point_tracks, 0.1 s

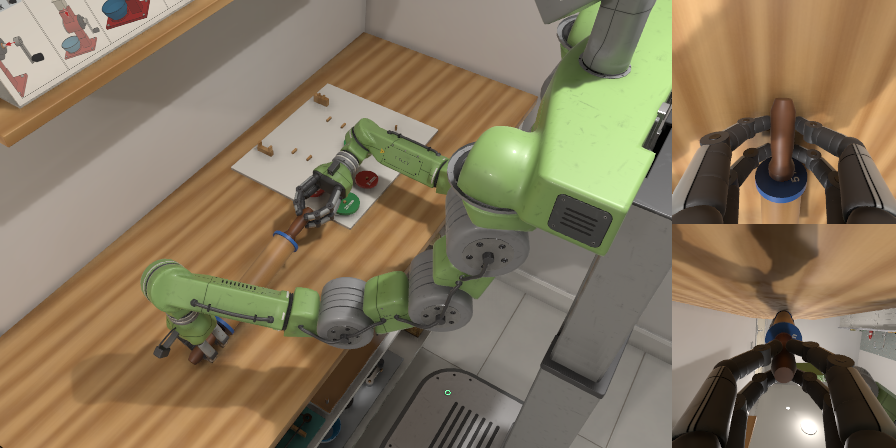R -69 -17 1461, -55 74 -38, 83 47 -28, 3, tips 18 -9 147, 18 10 147, -18 11 147, -18 -10 147. L -265 241 1324, 8 54 84, -83 -43 36, 20, tips 18 16 146, 18 -20 145, -18 -19 146, -18 15 145. Base. Camera 1171, 1 -67 -74
0: (333.7, 176.9, 1.507)
1: (299.8, 213.0, 1.464)
2: (308.3, 217.8, 1.458)
3: (0.018, -0.009, 0.147)
4: (0.018, 0.010, 0.147)
5: (-0.018, 0.011, 0.147)
6: (-0.018, -0.010, 0.147)
10: (188.0, 317.0, 1.224)
11: (196.3, 337.3, 1.332)
12: (211.3, 347.1, 1.317)
13: (0.018, 0.016, 0.146)
14: (0.018, -0.020, 0.145)
15: (-0.018, -0.019, 0.146)
16: (-0.018, 0.015, 0.145)
base: (0.000, 0.000, 0.000)

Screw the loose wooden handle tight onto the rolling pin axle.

0: (333.6, 177.1, 1.507)
1: (299.9, 213.2, 1.464)
2: (307.4, 217.8, 1.459)
3: (0.018, -0.004, 0.147)
4: (0.018, 0.005, 0.147)
5: (-0.018, 0.006, 0.147)
6: (-0.018, -0.005, 0.147)
10: (189.4, 320.2, 1.231)
11: (201.2, 341.7, 1.336)
12: (210.5, 347.8, 1.327)
13: (0.018, -0.006, 0.134)
14: (0.018, 0.012, 0.130)
15: (-0.018, 0.014, 0.129)
16: (-0.018, -0.015, 0.129)
